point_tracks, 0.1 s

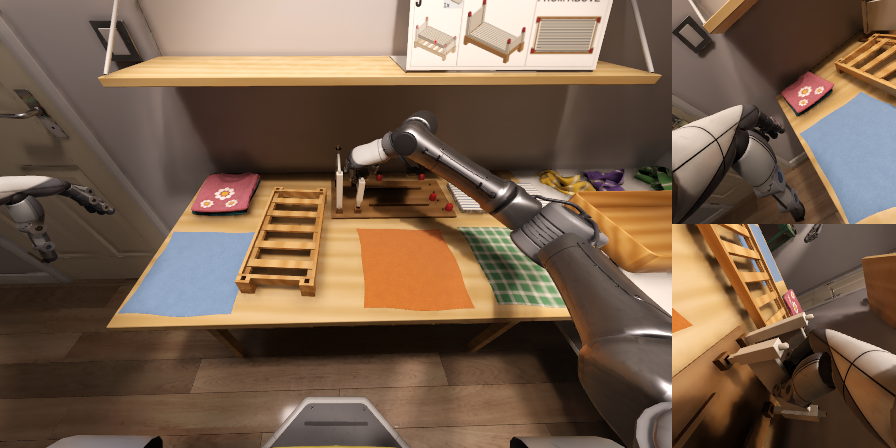R 71 -147 711, -8 29 95, -100 -1 -8, 2, tips 17 40 134, 26 58 136, 7 59 135, -11 58 131. L -494 12 433, 0 71 71, 0 71 -71, 104, tips 9 10 133, 25 -112 135, 6 -113 135, -11 -113 131. Base. Head 0 45. Camera 1276, 0 -70 -71
0: (365.1, 154.6, 0.597)
1: (360.8, 176.7, 0.712)
2: (353.9, 176.5, 0.710)
3: (0.017, 0.040, 0.134)
4: (0.026, 0.058, 0.136)
5: (0.007, 0.059, 0.135)
6: (-0.011, 0.058, 0.131)
10: (16.9, 175.9, 0.348)
11: (50.6, 254.9, 0.389)
12: (102.8, 207.9, 0.477)
13: (0.009, 0.010, 0.133)
14: (0.025, -0.112, 0.135)
15: (0.006, -0.113, 0.135)
16: (-0.011, -0.113, 0.131)
base: (0.000, 0.000, 0.000)
head: (0.001, 0.786)

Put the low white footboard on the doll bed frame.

0: (365.3, 153.1, 0.594)
1: (360.6, 175.5, 0.709)
2: (354.3, 175.3, 0.707)
3: (0.022, 0.076, 0.117)
4: (0.020, 0.037, 0.126)
5: (0.006, 0.050, 0.130)
6: (-0.011, 0.052, 0.129)
10: (16.8, 175.9, 0.347)
11: (50.6, 254.9, 0.389)
12: (102.8, 207.8, 0.476)
